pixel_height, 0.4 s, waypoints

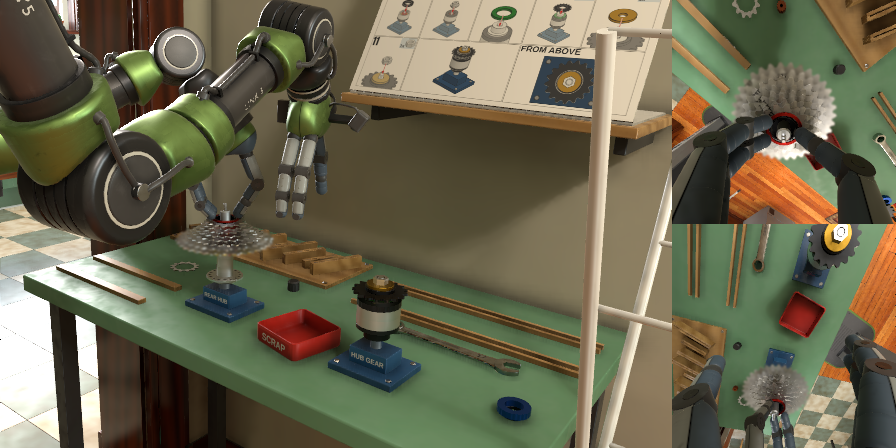R -30 235 936, 0 100 0, -27 0 -96, 126, tips 0 -75 146, 12 74 147, -12 74 147. L -157 278 1003, 0 100 0, 100 0 8, 24, tips 0 20 145, 12 -21 146, -12 -21 146. Base. Camera 435, 1 28 96, 100 -5 0

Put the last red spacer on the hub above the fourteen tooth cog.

R306195200500498500500i500500500m500500500 L224208156500500500512t500508500i500494500m500494500 B499500500
